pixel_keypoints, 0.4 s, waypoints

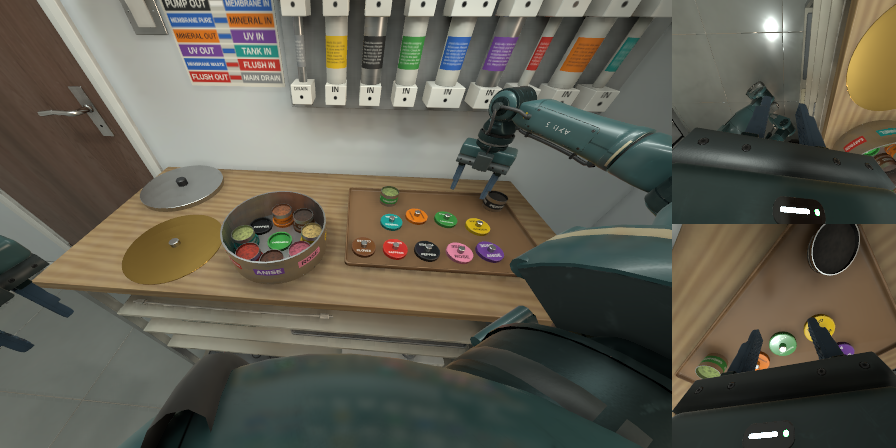R 357 -94 602, -1 72 69, 81 41 -41, 64. L -393 134 297, 1 72 70, 32 -66 68, 36. Base. Head -26 44. Camera 1253, 0 -72 -70

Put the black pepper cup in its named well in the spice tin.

R687387525646440528679459516 L114574501 B500500500
